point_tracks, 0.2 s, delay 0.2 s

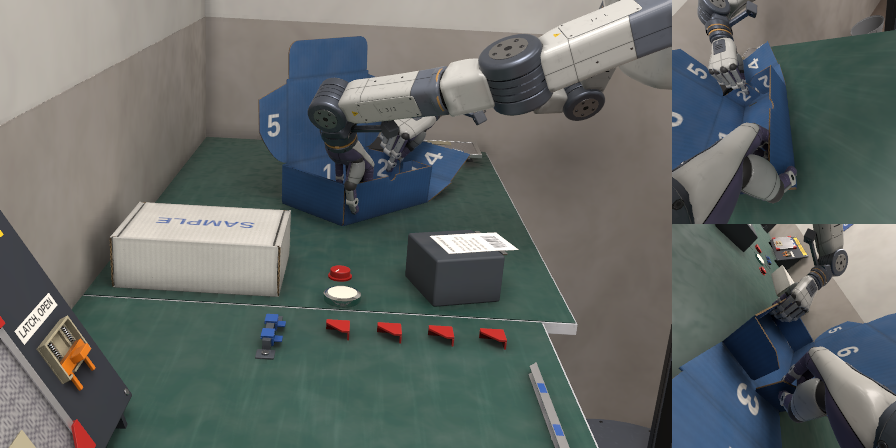R 120 -124 1795, -42 84 34, -58 4 -82, 0, tips 9 44 121, 17 54 126, 6 45 63, -10 43 56, -22 42 51. L 33 -32 1570, -10 96 26, -42 19 -88, 16, tips 21 -39 121, 19 -74 125, 4 -66 124, -13 -69 121, -28 -69 109. Camera 520, 5 -94 -33
0: (417.3, 114.8, 1.755)
1: (394.0, 164.9, 1.803)
2: (389.1, 164.7, 1.787)
3: (0.009, 0.044, 0.121)
4: (0.017, 0.054, 0.126)
5: (0.006, 0.045, 0.063)
6: (-0.010, 0.043, 0.056)
7: (-0.022, 0.042, 0.051)
10: (359.7, 142.4, 1.540)
11: (348.9, 207.7, 1.554)
12: (356.8, 204.3, 1.587)
13: (0.021, -0.039, 0.121)
14: (0.019, -0.074, 0.125)
15: (0.004, -0.066, 0.124)
16: (-0.013, -0.069, 0.121)
17: (-0.028, -0.069, 0.109)

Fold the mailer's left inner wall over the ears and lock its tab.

0: (416.3, 116.4, 1.757)
1: (393.4, 166.3, 1.806)
2: (388.5, 166.2, 1.790)
3: (0.017, 0.071, 0.106)
4: (0.023, 0.022, 0.108)
6: (-0.010, 0.044, 0.055)
7: (-0.021, 0.041, 0.052)
10: (359.5, 144.7, 1.539)
11: (349.8, 209.8, 1.556)
12: (355.9, 207.4, 1.580)
13: (0.016, -0.037, 0.122)
14: (0.021, -0.065, 0.124)
15: (0.004, -0.065, 0.125)
16: (-0.013, -0.067, 0.121)
17: (-0.028, -0.066, 0.109)
